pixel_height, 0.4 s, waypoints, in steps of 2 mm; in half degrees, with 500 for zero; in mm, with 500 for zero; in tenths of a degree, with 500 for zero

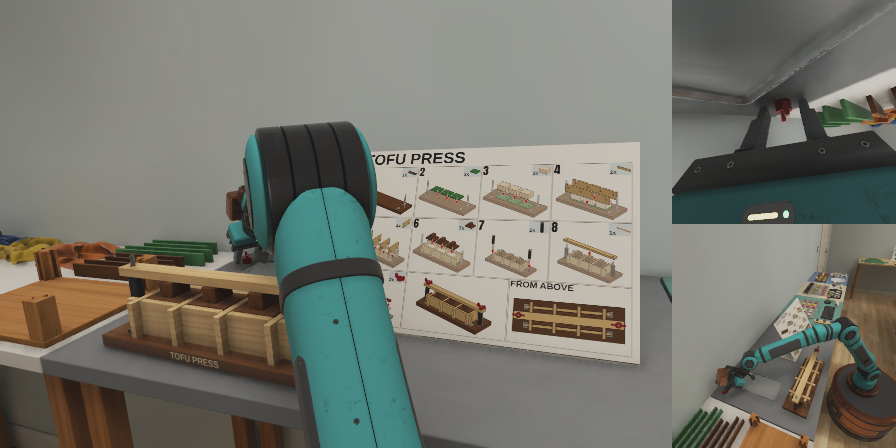R -236 317 1145, -35 70 62, -87 0 -50, 41. Base. Camera 1185, -2 22 98, 100 7 0

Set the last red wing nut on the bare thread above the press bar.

R246255434499500500472 B500501500
